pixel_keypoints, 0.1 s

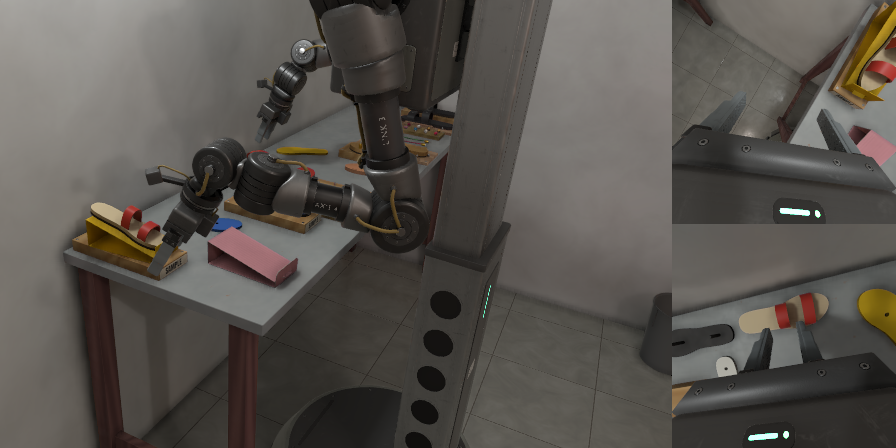R -222 -267 1828, -44 71 55, 43 -37 83, 34. L -303 51 1079, -54 73 42, 11 -43 90, 100. Base. Camera 690, 8 -89 -44

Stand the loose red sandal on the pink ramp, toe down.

R441323500 L361468500343520500319567500
